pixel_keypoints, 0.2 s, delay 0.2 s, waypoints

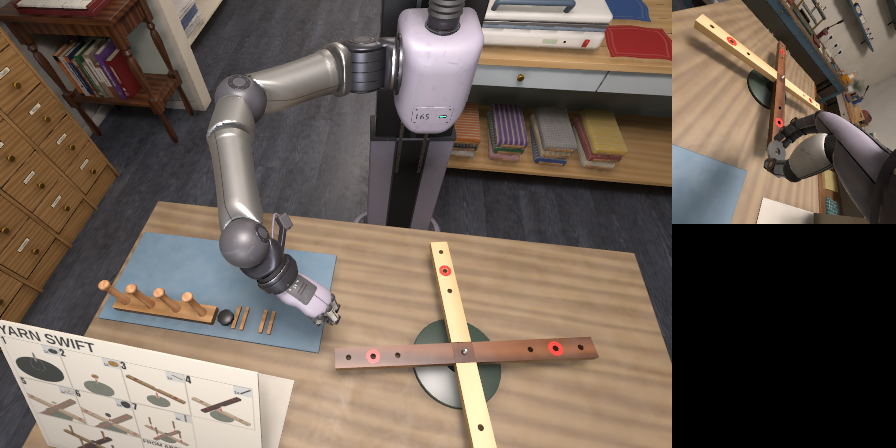R -31 152 633, 4 55 83, 88 38 -29, 23, tips 12 21 104, 20 56 105, 5 57 105, -9 35 49. Base. Camera 756, -5 -56 -83

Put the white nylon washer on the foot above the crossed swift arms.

R558606468545639471558655473t501513497i499495500m500493498r500500499 B500500500
